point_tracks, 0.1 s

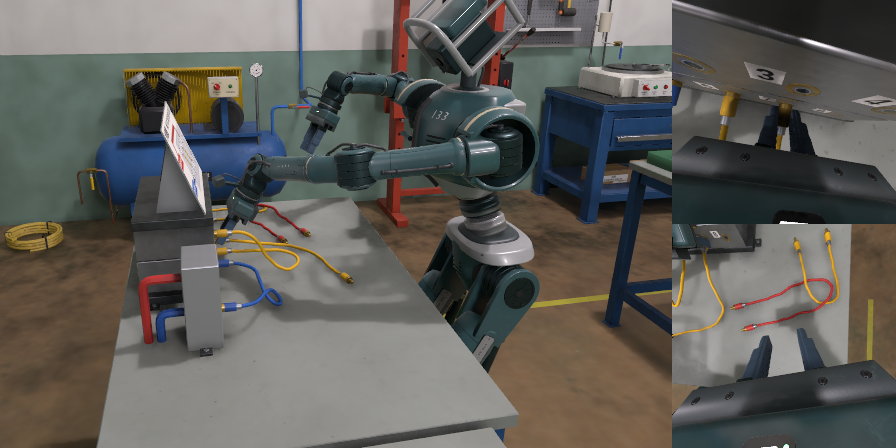R -83 -224 1815, -46 88 10, -45 -33 83, 36. L -291 35 1565, -53 82 20, -22 -36 90, 16. Base. Camera 1517, 1 -93 -36
0: (325.4, 109.8, 1.803)
1: (310.9, 148.9, 1.792)
2: (303.0, 144.6, 1.839)
10: (243.7, 197.2, 1.541)
11: (219.5, 234.0, 1.581)
12: (220.3, 239.4, 1.549)
base: (0.000, 0.000, 0.000)

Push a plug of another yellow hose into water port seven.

0: (325.7, 109.7, 1.803)
1: (311.1, 148.7, 1.792)
2: (303.2, 144.4, 1.838)
10: (244.4, 197.1, 1.542)
11: (220.3, 234.5, 1.578)
12: (221.0, 238.7, 1.552)
